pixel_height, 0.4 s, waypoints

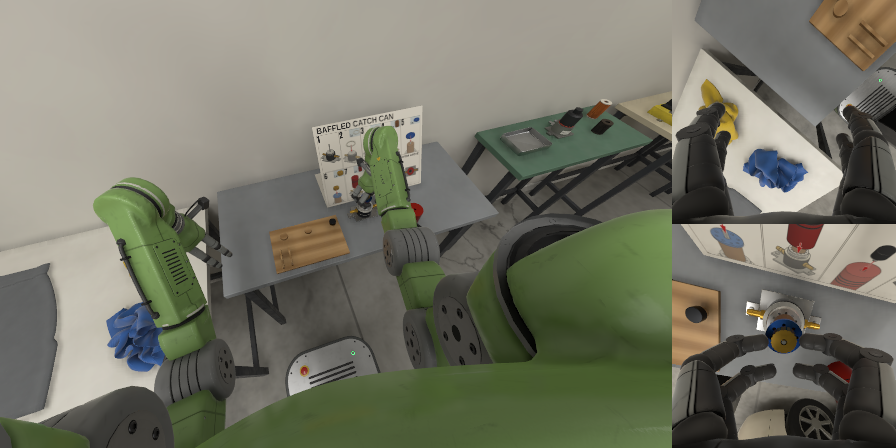R 120 655 514, 0 100 -1, 85 0 53, 30, tips 18 -23 130, 18 23 130, -18 17 130, -18 -17 131. L -360 550 289, -10 97 24, 81 22 -54, 126, tips 18 74 147, 18 -74 147, -18 -74 147, -18 74 147. Base. Head -17 57. Camera 746, 0 84 54, 100 0 0

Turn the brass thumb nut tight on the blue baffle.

R368200091500500500491t500505500i500497500m500498500r500502500 L201242196
